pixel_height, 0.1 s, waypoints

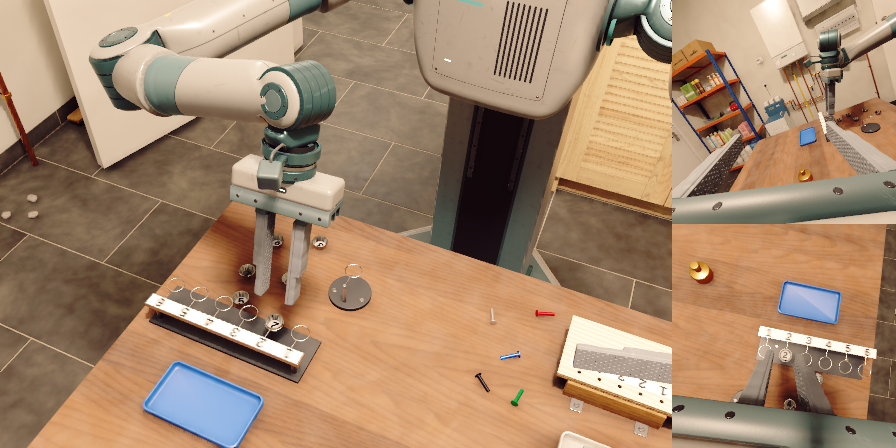R -79 679 554, -13 94 -30, -93 -1 37, 32. L 226 544 309, -97 7 25, 26 30 92, 128. Camera 785, 0 71 70, 100 1 0

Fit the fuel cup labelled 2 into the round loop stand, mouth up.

R270303085499499499500 L590404240500500500500
